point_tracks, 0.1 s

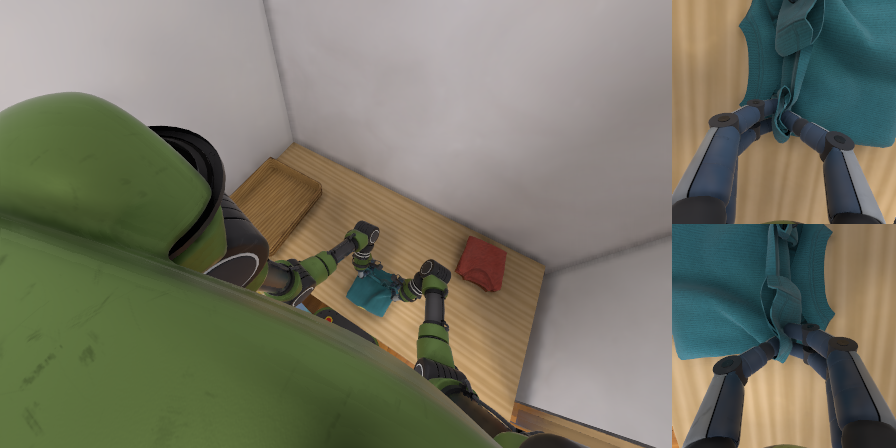R 243 273 952, -23 23 94, 54 -78 32, 0, tips 0 -4 142, 12 8 145, -12 9 144. L 138 205 988, 29 53 79, -54 78 -32, 0, tips 0 3 141, 12 -10 146, -12 -14 144. Base. Camera 1021, 0 -45 -89
0: (408.5, 289.4, 0.839)
1: (392.0, 290.3, 0.949)
2: (394.2, 286.1, 0.956)
3: (0.000, -0.004, 0.142)
4: (0.012, 0.008, 0.145)
5: (-0.012, 0.009, 0.144)
10: (361.2, 259.0, 0.893)
11: (365.7, 272.2, 0.985)
12: (367.9, 268.3, 0.991)
13: (0.000, 0.003, 0.141)
14: (0.012, -0.010, 0.146)
15: (-0.012, -0.014, 0.144)
base: (0.000, 0.000, 0.000)

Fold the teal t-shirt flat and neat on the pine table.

0: (408.5, 290.9, 0.819)
1: (392.6, 290.1, 0.932)
2: (394.9, 285.7, 0.937)
3: (0.000, 0.010, 0.134)
4: (0.012, -0.006, 0.138)
5: (-0.012, -0.001, 0.139)
10: (360.1, 260.0, 0.872)
11: (365.6, 271.9, 0.967)
12: (368.0, 267.9, 0.972)
13: (0.000, -0.010, 0.133)
14: (0.012, 0.006, 0.138)
15: (-0.012, -0.004, 0.140)
